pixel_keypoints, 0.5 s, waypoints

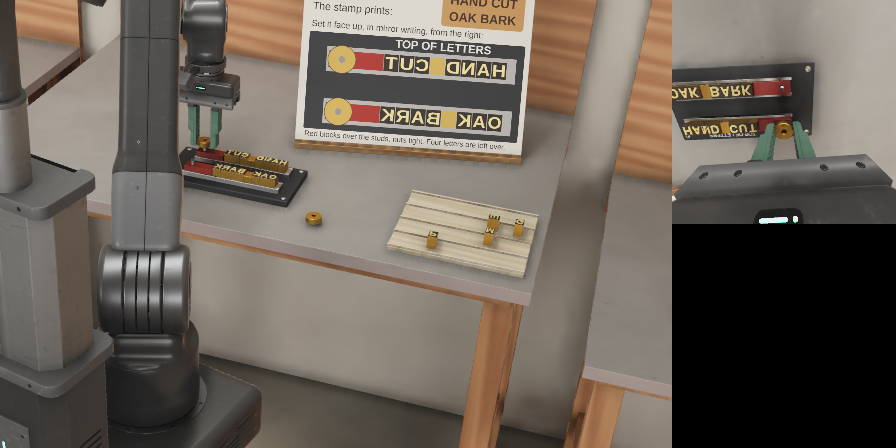R -229 -149 1956, -7 85 51, -97 -18 16, 25. Camera 1800, 7 -85 -52

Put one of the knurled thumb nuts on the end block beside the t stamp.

R370278501377379497362367504
